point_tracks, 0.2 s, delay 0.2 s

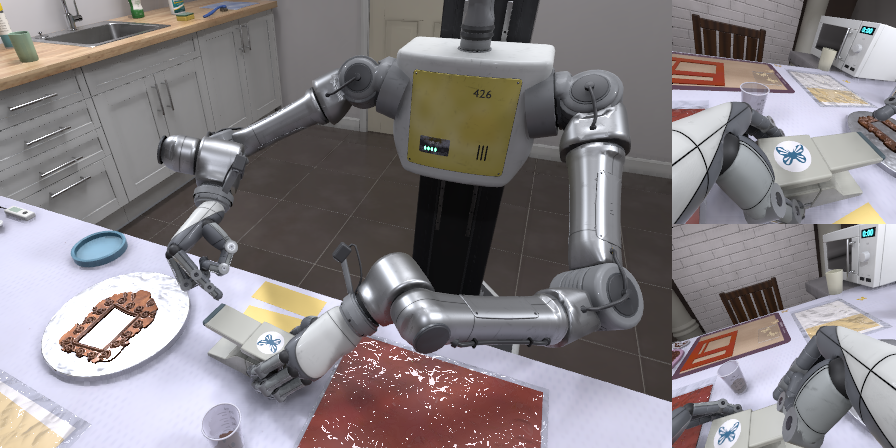R -186 105 663, 46 88 -11, -80 36 -48, 0, tips 22 48 87, 19 52 134, 7 47 80, -11 43 71. L -99 206 669, -62 37 69, 49 -52 71, 63, tips 12 -10 134, 25 -90 135, 6 -90 135, -11 -90 131. Camera 586, -3 -82 -57
0: (182.7, 222.5, 0.676)
1: (221.5, 287.6, 0.668)
2: (209.5, 293.3, 0.658)
3: (0.022, 0.048, 0.087)
4: (0.019, 0.052, 0.134)
5: (0.007, 0.047, 0.080)
6: (-0.011, 0.043, 0.071)
10: (317.3, 340.9, 0.586)
11: (287.1, 335.6, 0.699)
12: (255.7, 374.6, 0.640)
13: (0.012, -0.010, 0.134)
14: (0.025, -0.090, 0.135)
15: (0.006, -0.090, 0.135)
16: (-0.011, -0.090, 0.131)

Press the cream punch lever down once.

0: (185.1, 231.0, 0.685)
1: (223.5, 295.3, 0.677)
2: (211.3, 301.1, 0.667)
3: (0.023, 0.047, 0.086)
4: (0.018, 0.052, 0.135)
5: (0.007, 0.047, 0.081)
10: (317.4, 340.6, 0.586)
11: (284.2, 339.0, 0.693)
12: (259.2, 370.0, 0.646)
13: (0.014, -0.036, 0.131)
14: (0.024, -0.077, 0.134)
15: (0.006, -0.084, 0.134)
16: (-0.011, -0.087, 0.131)
